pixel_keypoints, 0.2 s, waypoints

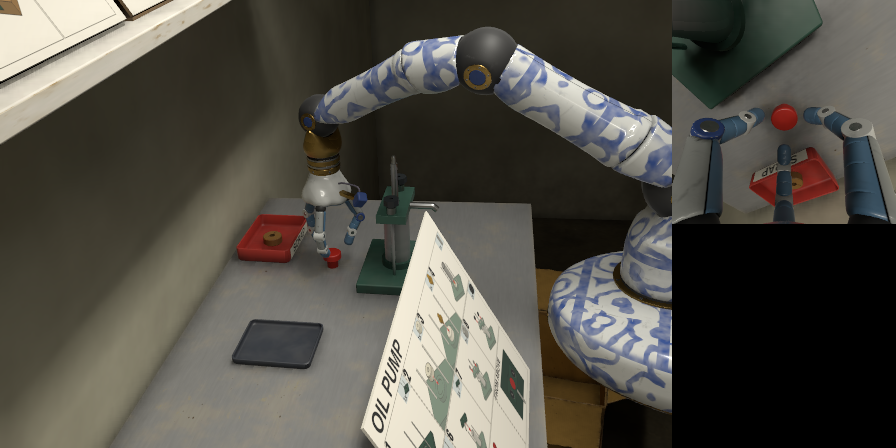R -10 32 1366, 7 88 47, -97 17 -17, 52, tips 0 -34 147, 30 17 147, -30 17 147. Base. Camera 721, -8 -88 -47

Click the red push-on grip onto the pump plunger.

R489448504511528503478537504t500502500i499499500m501499500 B500500500
